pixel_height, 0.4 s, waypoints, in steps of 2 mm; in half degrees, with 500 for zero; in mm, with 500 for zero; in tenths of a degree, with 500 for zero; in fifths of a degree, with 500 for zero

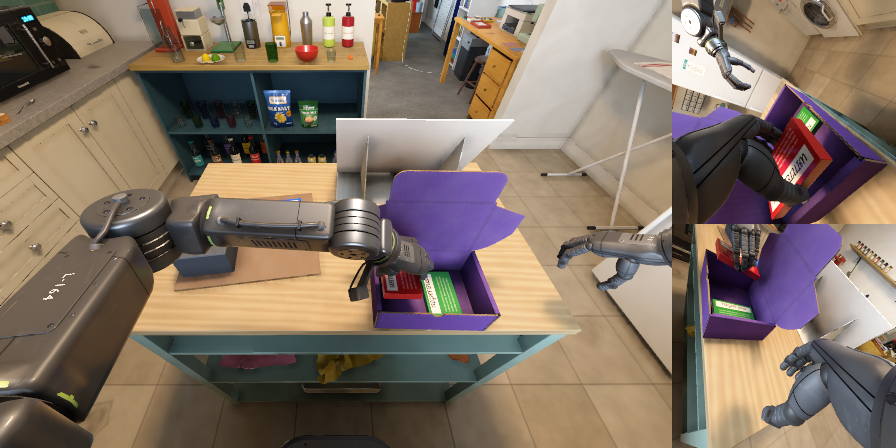R 455 422 266, 0 100 0, -64 0 77, 51, tips 12 8 104, 17 71 106, 3 71 106, -11 71 102, -23 73 92. L 121 441 278, 0 95 30, -100 -1 2, 64, tips 12 -3 105, 18 -79 106, 4 -79 105, -10 -75 102, -23 -76 91. Base. Head 0 47. Camera 1415, 0 73 68, 100 0 0

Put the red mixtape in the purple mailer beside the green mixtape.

R582272497500500500501t500500500i501501500m500501500r500500499 L409273484501501499485t500479499i500510501m500509500r500501500l500500500 B500500500
